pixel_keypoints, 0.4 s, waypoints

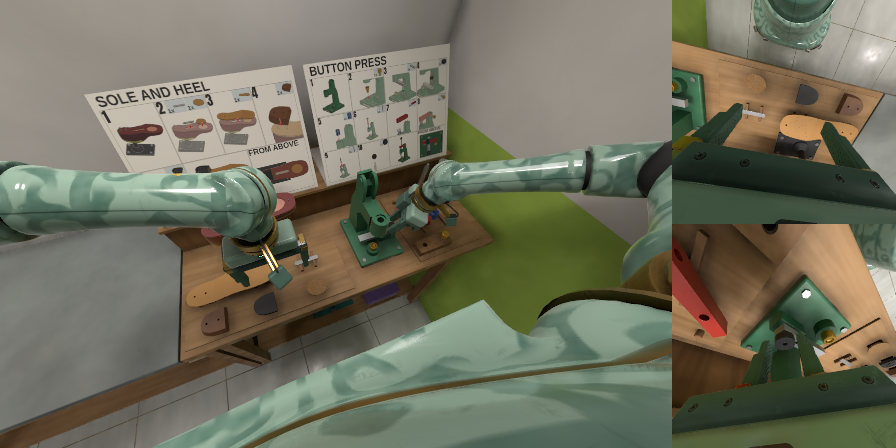R 163 0 648, -40 45 80, -26 78 -57, 35. L -121 92 449, 0 58 81, -94 29 -20, 110. Base. Camera 600, 0 -59 -81

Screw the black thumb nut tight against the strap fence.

R577448540548489496561508503 L422520500 B500500500
